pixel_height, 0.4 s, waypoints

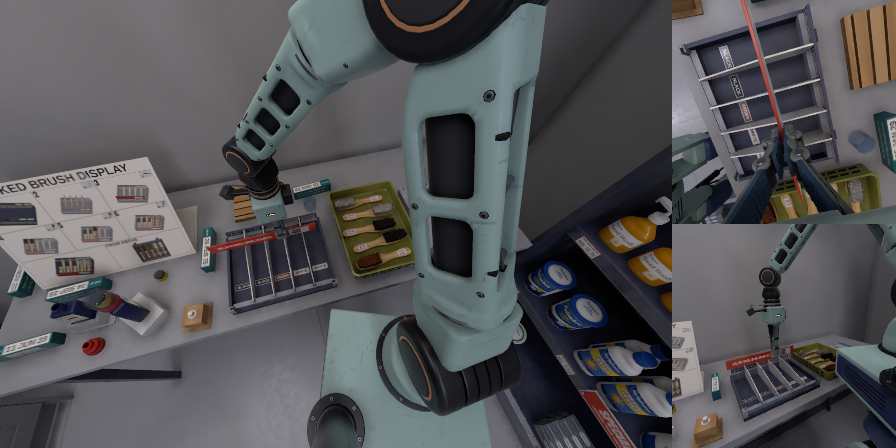R -148 563 328, -1 100 1, -27 -2 96, 3. Base. Camera 696, 0 85 53, 100 0 0

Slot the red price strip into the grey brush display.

R296277113499500500497
